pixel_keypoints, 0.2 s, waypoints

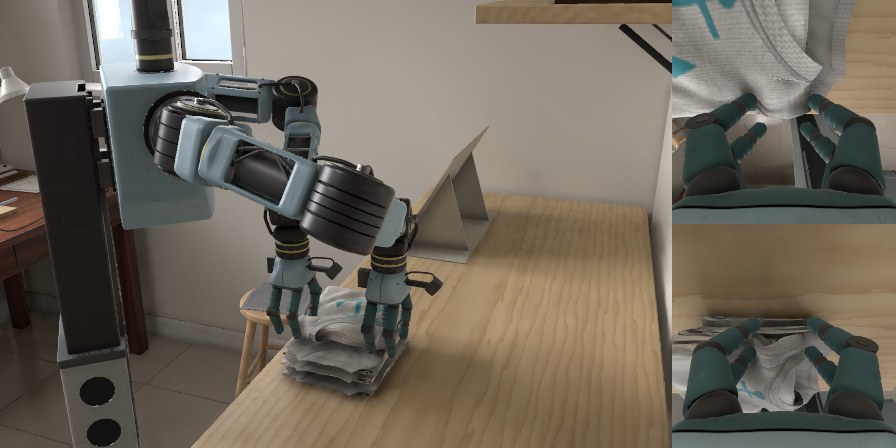R 89 198 1159, 1 94 34, -39 32 -87, 47, tips 19 -32 131, 19 32 131, -19 32 131, -19 -41 131. L -74 178 1224, 2 94 34, -38 32 -87, 51, tips 19 32 131, 19 -36 131, -19 -28 131, -19 27 131. Base. Camera 1483, -2 -94 -34

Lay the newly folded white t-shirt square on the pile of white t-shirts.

R550575497555656499542686495t500500500i500500500m500500500r500504501 L455555497452653507463638487t500491498i500519497m500512498r500486497 B500500500
